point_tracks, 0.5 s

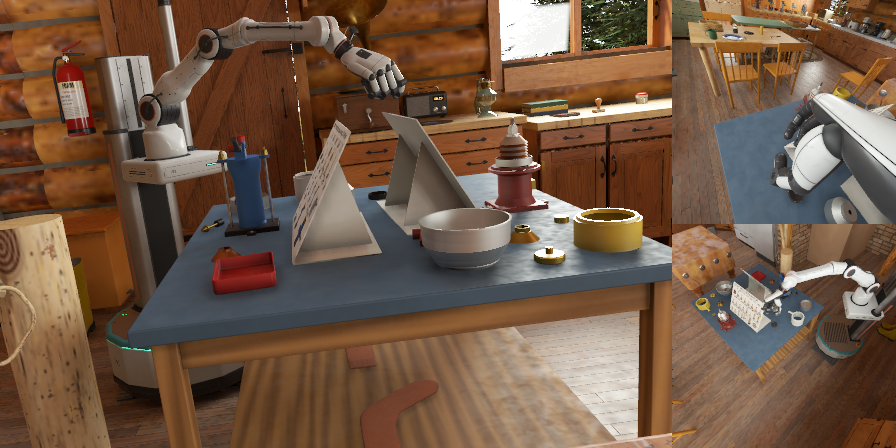R 166 -387 1836, 38 78 50, 72 8 -68, 17, tips 24 40 155, 24 94 156, 9 62 105, -14 57 94, -30 55 84. Base. Camera 1097, -11 -97 -23
0: (375.0, 63.5, 1.777)
1: (383.7, 99.1, 1.849)
2: (393.0, 98.4, 1.824)
3: (0.024, 0.040, 0.155)
4: (0.024, 0.094, 0.156)
5: (0.009, 0.062, 0.105)
6: (-0.014, 0.057, 0.094)
7: (-0.030, 0.055, 0.084)
base: (0.000, 0.000, 0.000)

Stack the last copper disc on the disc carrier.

0: (374.2, 63.3, 1.774)
1: (383.1, 99.0, 1.846)
2: (392.3, 98.3, 1.821)
3: (0.024, 0.040, 0.154)
7: (-0.030, 0.056, 0.084)
base: (0.012, -0.105, 0.098)
